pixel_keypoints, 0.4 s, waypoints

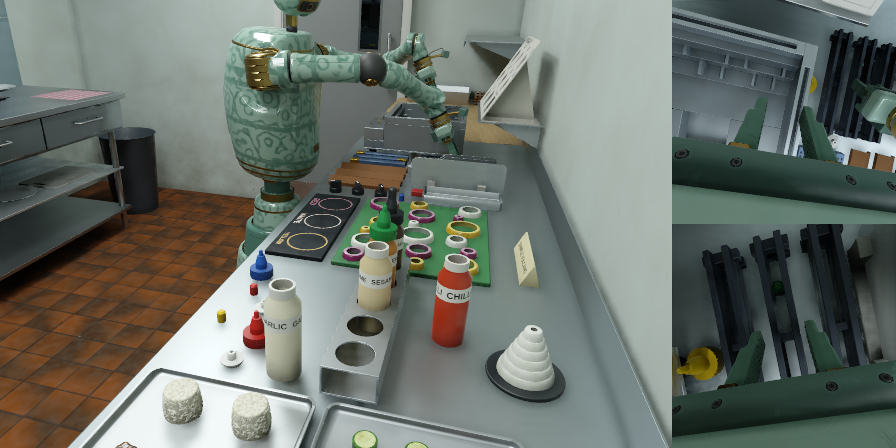R 407 -228 1681, 45 86 23, -25 37 -89, 46. L 372 -457 1815, 44 87 23, -26 37 -89, 37. Base. Camera 1387, 2 -92 -39

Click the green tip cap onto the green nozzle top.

R604364506619407506618415506 L587266500 B500500500
